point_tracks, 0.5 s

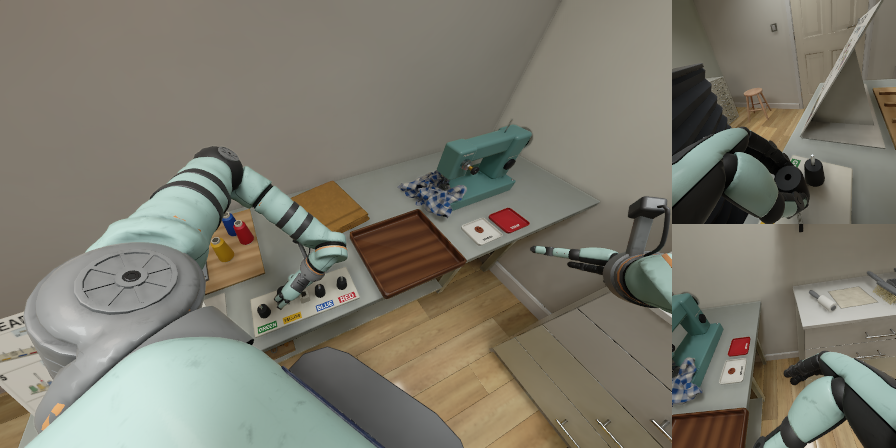R 392 55 395, -25 -8 97, 94 22 26, 81, tips 13 -10 103, 18 89 104, 3 90 105. L -146 187 611, -49 39 78, 40 -70 60, 21, tips 13 -21 104, 18 -53 105, 4 -56 105. Base. Head 32 47. Camera 683, -2 -65 -76
0: (672.9, 274.9, 0.279)
1: (536.9, 248.8, 0.382)
2: (576.0, 259.5, 0.408)
3: (0.013, -0.010, 0.103)
4: (0.018, 0.089, 0.104)
5: (0.003, 0.090, 0.105)
10: (297.1, 283.7, 0.517)
11: (285.5, 285.2, 0.623)
12: (277.3, 298.5, 0.599)
13: (0.013, -0.021, 0.104)
14: (0.018, -0.053, 0.105)
15: (0.004, -0.056, 0.105)
base: (0.000, 0.000, 0.000)
head: (0.558, 0.819)

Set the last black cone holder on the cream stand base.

0: (672.8, 274.8, 0.279)
1: (536.5, 248.8, 0.382)
2: (575.8, 259.5, 0.407)
10: (297.6, 284.5, 0.520)
11: (284.8, 288.2, 0.622)
12: (279.7, 296.8, 0.606)
13: (0.014, -0.039, 0.098)
14: (0.017, -0.043, 0.101)
15: (0.004, -0.048, 0.102)
